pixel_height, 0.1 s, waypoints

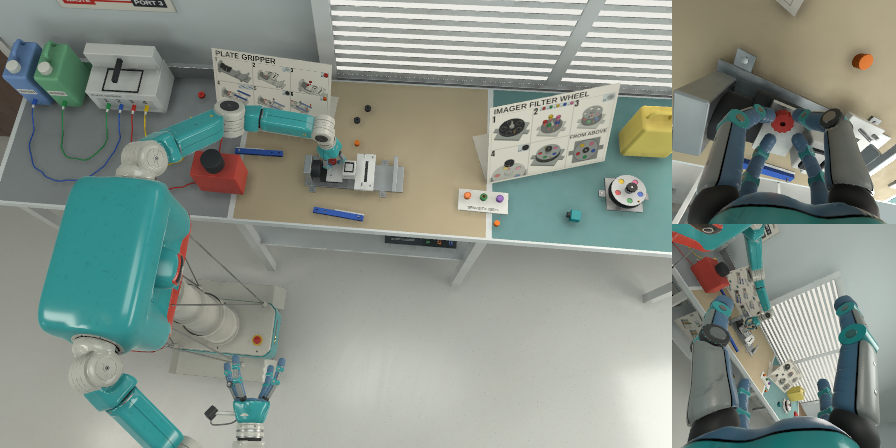R -265 1282 112, 0 7 100, 93 -36 3, 126, tips 0 -73 123, 72 0 123, 0 72 123, -72 0 123. L -116 1738 847, 8 100 -1, 41 -2 91, 31, tips 0 22 123, 22 0 123, 0 -22 123, -22 0 123. Base. Camera 1814, -6 94 33, 100 6 0

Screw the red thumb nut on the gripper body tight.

R253364532500500500500 L332158077496442501501t500500500i499500500m500500500r499500500 B500500500
